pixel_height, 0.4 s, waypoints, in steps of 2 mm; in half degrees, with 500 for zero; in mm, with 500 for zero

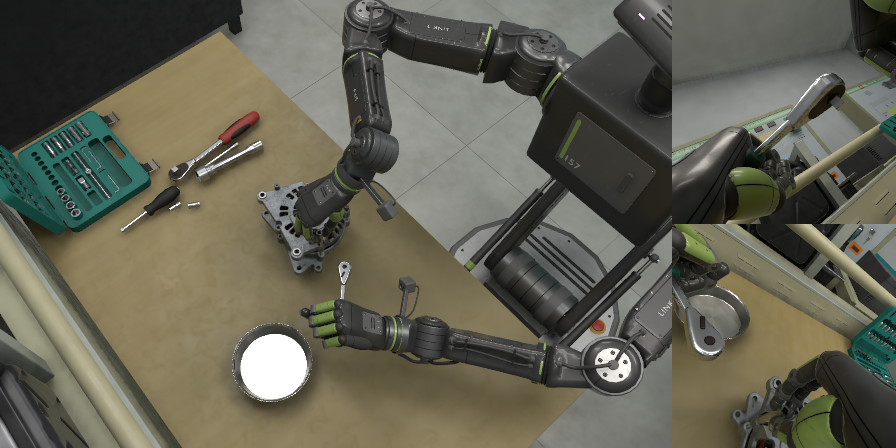R -37 1072 558, -1 100 0, -93 -1 -38, 3, tips 15 39 124, 24 58 125, 6 56 124, -9 40 60, -21 40 54. L -66 1054 373, -94 34 -4, 34 94 -7, 0, tips 26 -67 106, 21 -44 62, 5 -40 64, -10 -36 59, -18 -33 50. Camera 1968, -1 88 47, 100 1 0

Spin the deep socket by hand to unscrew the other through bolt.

R320232449500411501497t500509497i499494498m500497499r499501496l500502497 L302323457500500500500t501483485i499505499m500500499r499498498l502497499
